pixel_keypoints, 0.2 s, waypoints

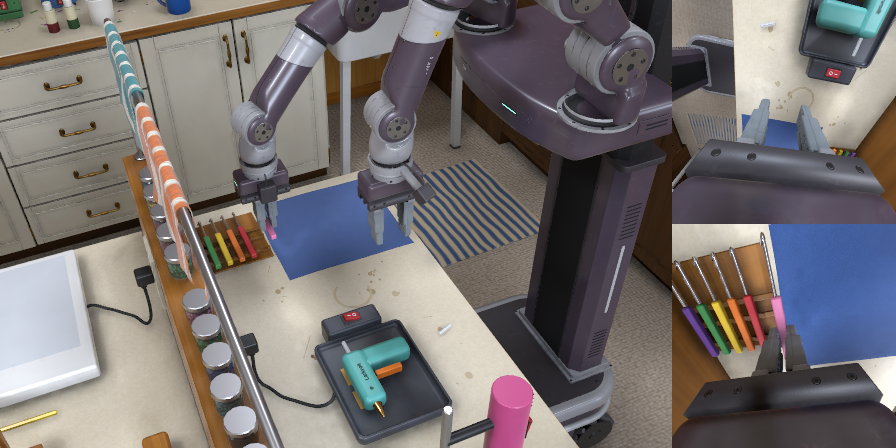R -135 -6 1447, 4 76 65, 92 -28 27, 11. L 92 11 1243, 5 76 64, -93 28 -25, 40. Base. Camera 1780, -4 -76 -64

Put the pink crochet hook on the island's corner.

R425420500425496501437491499 L553422500 B500500500
